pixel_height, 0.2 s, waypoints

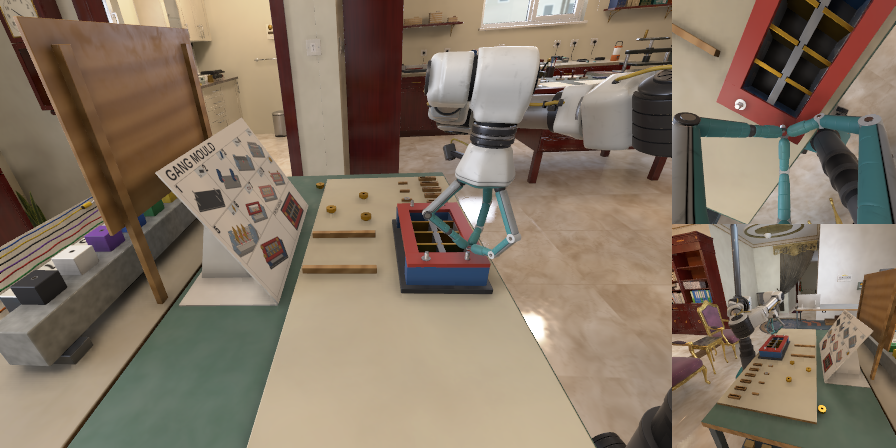R 211 345 489, -5 100 0, 99 4 -9, 9, tips 0 -9 167, 10 6 168, -10 6 168. Base. Camera 417, -3 47 88, 100 6 0

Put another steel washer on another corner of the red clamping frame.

R465260066501499500491t500508496i488494494m512493493 B500500500
